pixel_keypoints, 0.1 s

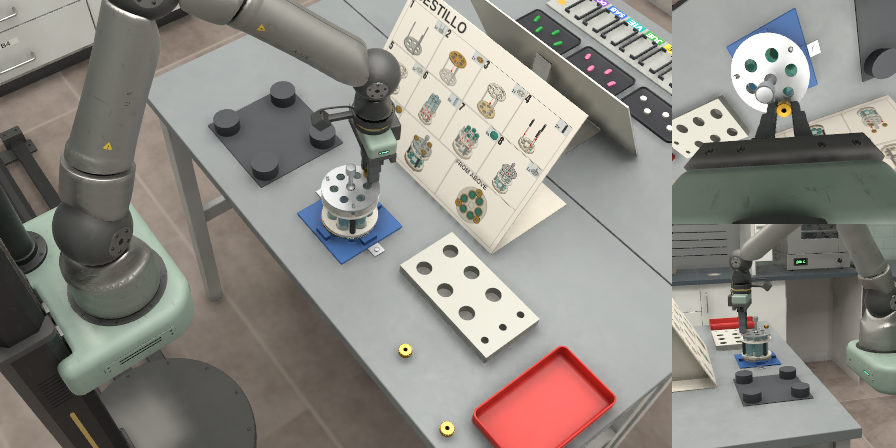R 59 -95 1346, 0 58 81, -30 -77 56, 21. Base. Camera 2004, 0 -59 -81

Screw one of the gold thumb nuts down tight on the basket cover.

R535345499536427501529407498 B500500500
